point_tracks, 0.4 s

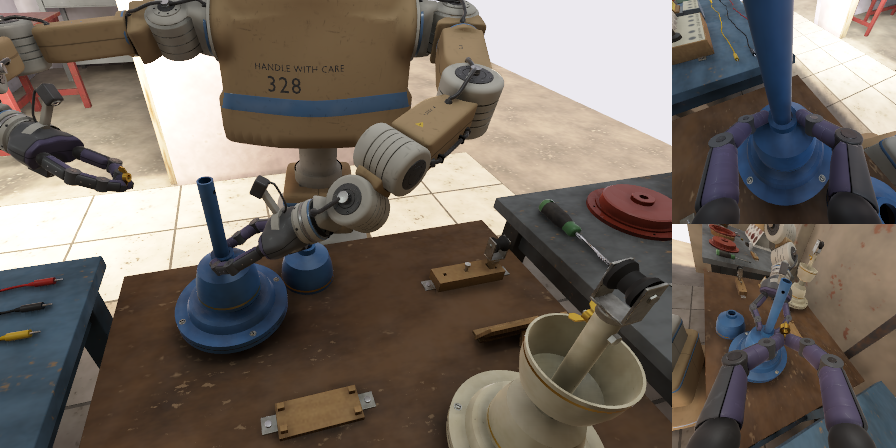R -305 -58 533, 90 43 -1, -16 32 -93, 0, tips 0 -6 146, 0 7 146. L -172 44 588, -86 29 42, 19 -59 79, 28, tips 0 21 145, 0 -23 146. Base. Camera 1263, 1 -79 -61
0: (42.4, 145.5, 0.534)
1: (123.3, 180.5, 0.542)
2: (113.3, 183.7, 0.524)
3: (0.000, -0.006, 0.146)
4: (0.000, 0.007, 0.146)
10: (286.1, 229.5, 0.537)
11: (230.4, 241.8, 0.607)
12: (217.6, 261.8, 0.569)
13: (0.000, 0.021, 0.145)
14: (0.000, -0.023, 0.146)
base: (0.000, 0.000, 0.000)

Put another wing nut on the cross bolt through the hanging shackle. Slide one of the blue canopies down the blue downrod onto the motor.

0: (42.4, 145.6, 0.534)
1: (123.3, 180.6, 0.542)
2: (113.4, 183.7, 0.524)
3: (0.000, 0.004, 0.141)
4: (0.000, -0.009, 0.138)
10: (285.8, 233.8, 0.542)
11: (228.9, 248.5, 0.606)
12: (220.1, 262.4, 0.580)
13: (0.000, -0.001, 0.136)
14: (0.000, 0.012, 0.129)
